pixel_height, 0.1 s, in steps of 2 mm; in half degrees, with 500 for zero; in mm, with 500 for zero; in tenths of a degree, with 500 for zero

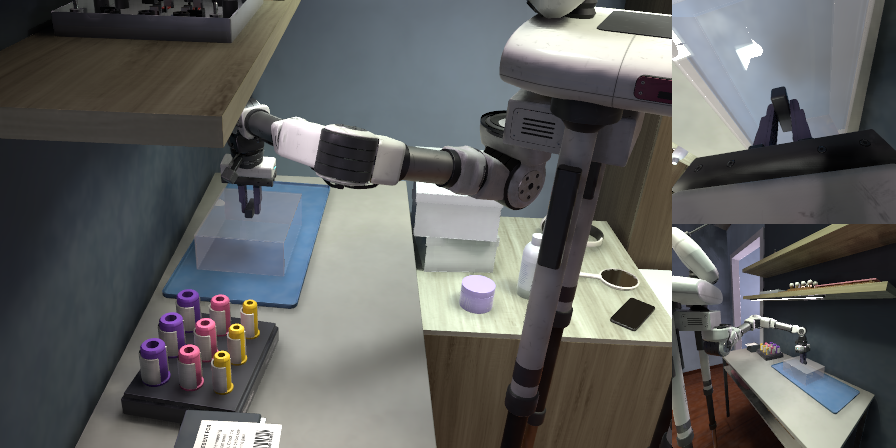R -168 672 1359, 1 99 16, -99 -1 11, 18. Base. Camera 1555, 1 46 89, 100 -3 0

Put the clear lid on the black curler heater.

R250201448500500500492 B500500500
